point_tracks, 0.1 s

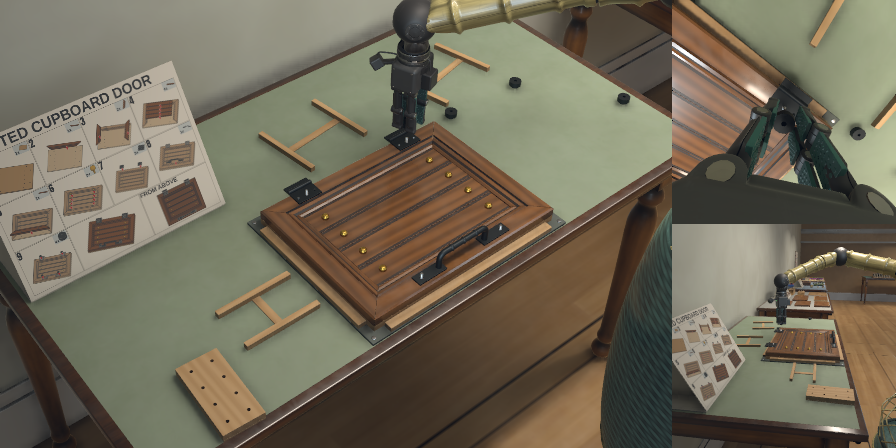R 148 -216 2010, -1 71 70, 51 -60 61, 25. Base. Camera 1361, 1 -71 -70
0: (411.2, 68.1, 1.926)
1: (402.5, 122.6, 1.996)
2: (412.8, 110.9, 2.024)
base: (0.000, 0.000, 0.000)

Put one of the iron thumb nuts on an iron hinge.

0: (411.2, 69.3, 1.929)
1: (403.8, 122.3, 2.003)
2: (411.5, 113.5, 2.023)
